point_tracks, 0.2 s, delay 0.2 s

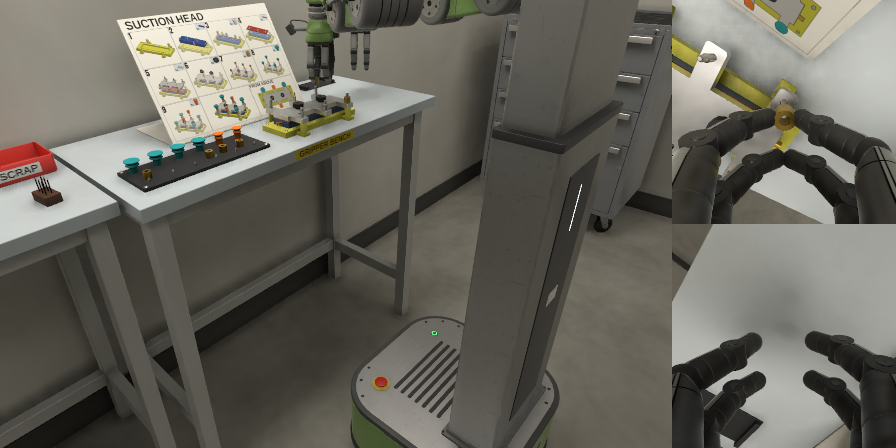R 73 -480 1406, 2 86 51, -6 51 -86, 33, tips 19 -24 147, 18 25 147, -18 24 147, -18 -24 147. L -38 -395 1273, 2 86 51, 20 -50 84, 11, tips 18 14 146, 18 -13 146, -18 -6 143, -18 7 143. Base. Camera 1258, -2 -86 -51
0: (359.7, 18.7, 1.344)
1: (359.5, 60.3, 1.428)
2: (359.2, 64.2, 1.383)
3: (0.019, -0.024, 0.147)
4: (0.018, 0.025, 0.147)
5: (-0.018, 0.024, 0.147)
6: (-0.018, -0.024, 0.147)
10: (319.4, 29.3, 1.212)
11: (322.3, 75.4, 1.286)
12: (319.7, 78.2, 1.260)
13: (0.018, 0.014, 0.146)
14: (0.018, -0.013, 0.146)
15: (-0.018, -0.006, 0.143)
16: (-0.018, 0.007, 0.143)
base: (0.000, 0.000, 0.000)

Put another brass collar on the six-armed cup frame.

0: (359.7, 18.7, 1.345)
1: (359.5, 60.3, 1.429)
2: (359.2, 64.2, 1.383)
10: (319.5, 32.1, 1.215)
11: (321.9, 78.5, 1.284)
12: (320.3, 80.3, 1.267)
13: (0.018, 0.005, 0.143)
14: (0.018, -0.002, 0.141)
15: (-0.018, -0.002, 0.141)
16: (-0.018, 0.002, 0.141)
